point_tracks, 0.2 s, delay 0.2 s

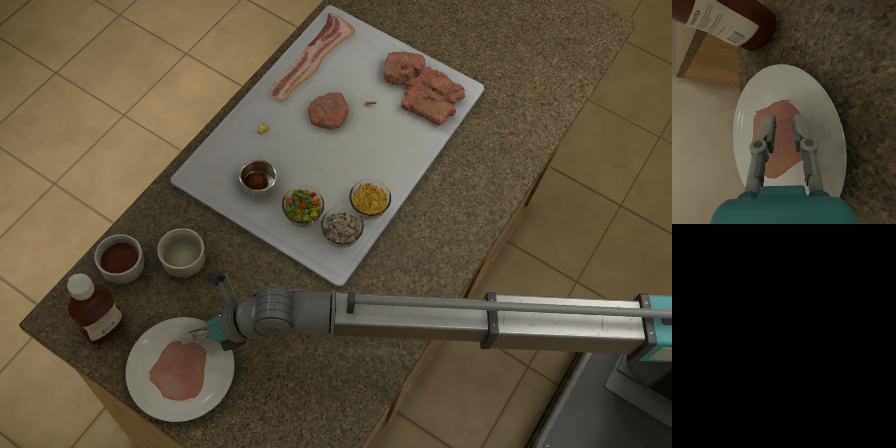R -269 209 1467, -83 29 48, 44 -19 88, 16. Camera 1443, 5 -47 -88
0: (240.2, 320.4, 1.410)
1: (184.5, 338.6, 1.451)
2: (196.0, 332.5, 1.482)

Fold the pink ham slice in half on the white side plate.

0: (247.8, 311.8, 1.410)
1: (187.9, 327.9, 1.440)
2: (198.1, 322.3, 1.473)
